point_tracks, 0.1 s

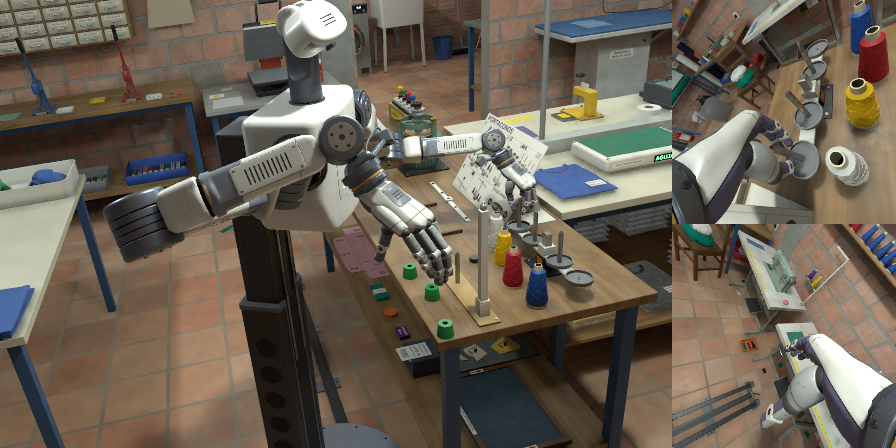R 119 61 989, 10 90 43, 82 18 -54, 96, tips 15 -12 123, 21 106 124, 4 106 125, -13 107 122, -28 104 102. L 561 -47 1927, 9 89 45, -75 -23 62, 17, tips 15 -30 124, 24 -63 126, 6 -62 125, -10 -41 62, -21 -39 56. Base. Camera 976, -10 -89 -44
0: (407.4, 191.8, 0.937)
1: (379.2, 254.5, 1.021)
2: (444.7, 269.9, 0.958)
3: (0.015, -0.012, 0.123)
4: (0.021, 0.106, 0.124)
5: (0.004, 0.106, 0.125)
6: (-0.013, 0.107, 0.122)
7: (-0.028, 0.104, 0.102)
10: (519.8, 171.1, 1.874)
11: (512.8, 206.2, 1.939)
12: (524.0, 208.8, 1.916)
13: (0.015, -0.030, 0.124)
14: (0.024, -0.063, 0.126)
15: (0.006, -0.062, 0.125)
16: (-0.010, -0.041, 0.062)
17: (-0.021, -0.039, 0.056)
base: (0.000, 0.000, 0.000)

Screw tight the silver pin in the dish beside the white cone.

0: (408.0, 192.2, 0.937)
1: (379.6, 254.8, 1.020)
2: (445.2, 270.4, 0.957)
10: (519.8, 171.4, 1.873)
11: (512.5, 207.8, 1.931)
12: (524.7, 207.9, 1.922)
13: (0.015, -0.031, 0.124)
14: (0.023, -0.063, 0.125)
15: (0.006, -0.061, 0.125)
16: (-0.010, -0.040, 0.065)
17: (-0.021, -0.039, 0.058)
